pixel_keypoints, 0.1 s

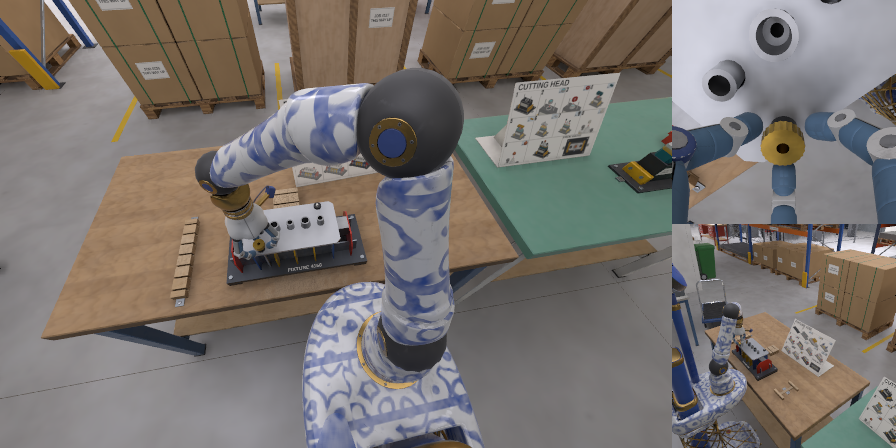R -198 52 630, 1 56 83, 51 72 -48, 35, tips 0 -25 146, 22 13 146, -22 13 147. Base. Camera 714, 0 -55 -83

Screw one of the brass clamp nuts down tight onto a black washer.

R408489500418520495427538506t500501500i500500500m500500500
